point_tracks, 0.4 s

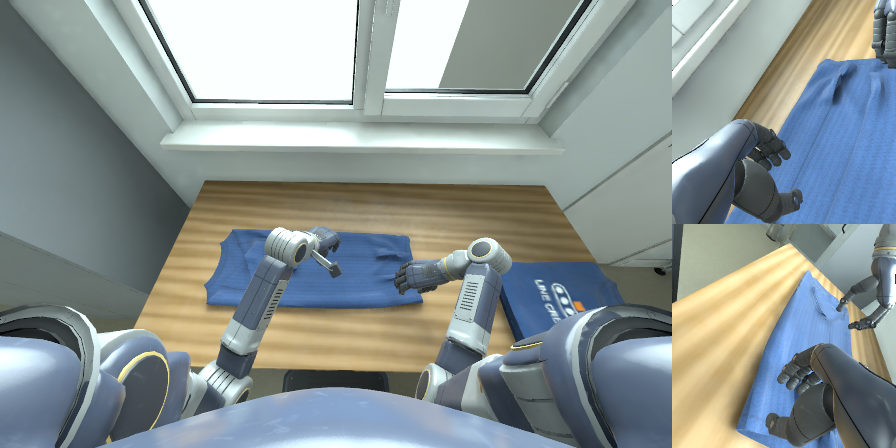R 225 197 666, -2 56 83, -100 -4 0, 38, tips 15 21 124, 21 74 126, 4 74 126, -12 74 122, -28 76 109. L -26 93 679, -1 56 83, -56 68 -47, 38, tips 15 -20 124, 21 -74 126, 4 -73 125, -12 -74 122, -28 -75 109. Base. Head 0 56. Camera 1518, 0 -56 -83
0: (424.9, 274.5, 0.567)
1: (420.5, 289.7, 0.666)
2: (401.0, 288.9, 0.667)
3: (0.015, 0.021, 0.124)
4: (0.021, 0.074, 0.126)
5: (0.004, 0.074, 0.126)
6: (-0.012, 0.074, 0.122)
7: (-0.028, 0.076, 0.109)
10: (325.4, 233.0, 0.580)
11: (320.9, 261.1, 0.666)
12: (332.0, 246.8, 0.693)
13: (0.015, -0.020, 0.124)
14: (0.021, -0.074, 0.126)
15: (0.004, -0.073, 0.125)
16: (-0.012, -0.074, 0.122)
17: (-0.028, -0.075, 0.109)
base: (0.000, 0.000, 0.000)
head: (0.000, 0.976)

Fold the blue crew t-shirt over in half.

0: (424.9, 274.5, 0.567)
1: (420.6, 289.6, 0.666)
2: (400.9, 288.8, 0.667)
3: (0.015, 0.020, 0.124)
5: (0.004, 0.073, 0.126)
10: (356.2, 220.5, 0.606)
11: (346.6, 247.6, 0.695)
12: (359.9, 237.1, 0.716)
17: (-0.028, -0.076, 0.109)
